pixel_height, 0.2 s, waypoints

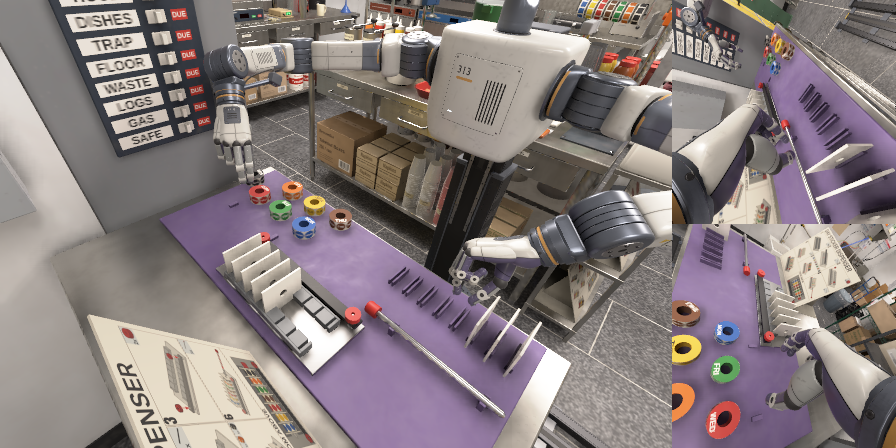R -194 403 666, 0 100 0, 21 0 -98, 72, tips 15 3 124, 23 90 125, 7 90 126, -10 40 66, -21 39 60. L 239 446 351, -31 91 -29, 71 2 -71, 5, tips 15 -32 124, 15 -61 126, 7 -44 74, -10 -40 66, -21 -39 59. Base. Camera 568, 2 65 76, 100 -4 0

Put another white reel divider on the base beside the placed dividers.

R246167164499501500499t500500500i500500500m500500500r500500499l500500500 L487311077499502497501t500501500i500500500m500500500r500500500l500500500 B500500500
